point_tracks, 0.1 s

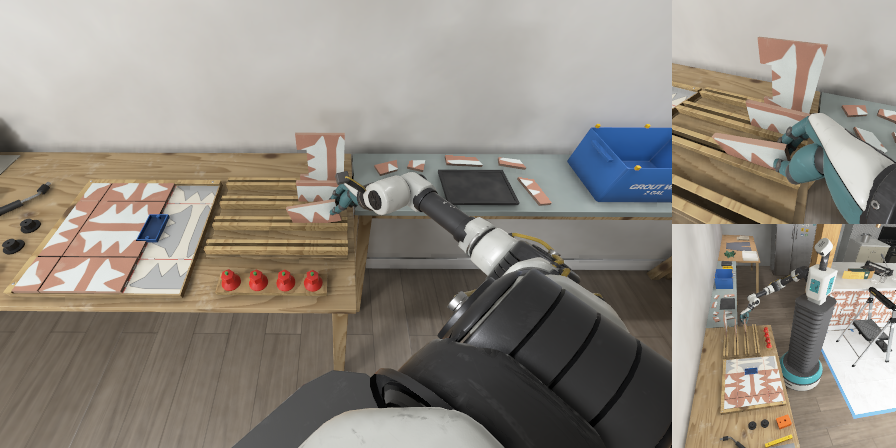R -7 -44 854, -55 53 65, 1 -77 64, 5, tips 15 36 124, 24 56 126, 6 56 124, -10 41 58, -21 40 52. Base. Head -40 50. Camera 706, 0 -64 -77
0: (358.5, 180.3, 0.777)
1: (332.5, 210.6, 0.846)
2: (332.7, 203.9, 0.862)
3: (0.015, 0.036, 0.124)
4: (0.024, 0.056, 0.126)
5: (0.006, 0.056, 0.124)
6: (-0.010, 0.041, 0.058)
7: (-0.021, 0.040, 0.052)
base: (0.000, 0.000, 0.000)
head: (-0.698, 0.871)

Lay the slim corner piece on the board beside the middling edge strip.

0: (351.7, 173.4, 0.759)
1: (326.1, 204.3, 0.831)
2: (326.3, 199.0, 0.844)
3: (0.016, 0.053, 0.118)
4: (0.023, 0.047, 0.122)
5: (0.006, 0.051, 0.122)
6: (-0.011, 0.041, 0.057)
